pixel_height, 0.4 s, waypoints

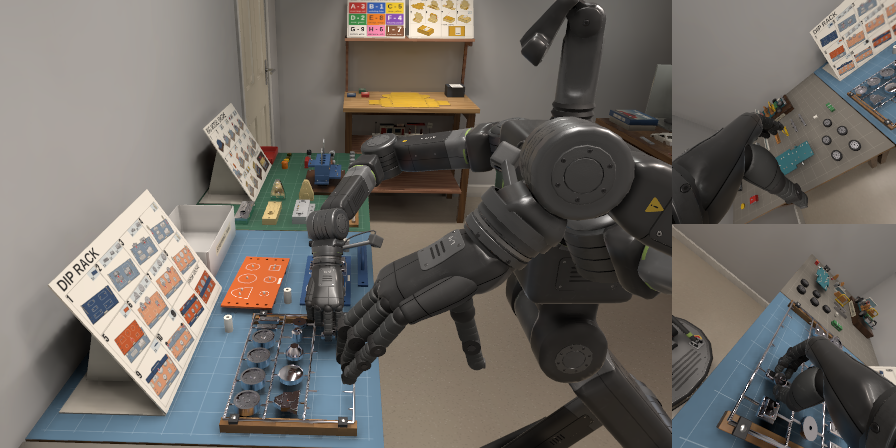R -4 654 893, 0 100 0, -3 0 -100, 14, tips 15 32 124, 25 61 125, 5 61 124, -10 41 59, -21 40 53. L 73 317 394, 0 100 0, 100 0 -3, 96, tips 15 12 123, 21 -106 124, 4 -106 125, -13 -107 122, -28 -104 102. Base. Camera 687, 0 42 91, 100 0 0

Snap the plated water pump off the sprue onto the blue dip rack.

R332325046500500500486t505533485i496482493m500487494r500500499l500502498 L411356370500500500500 B500501500
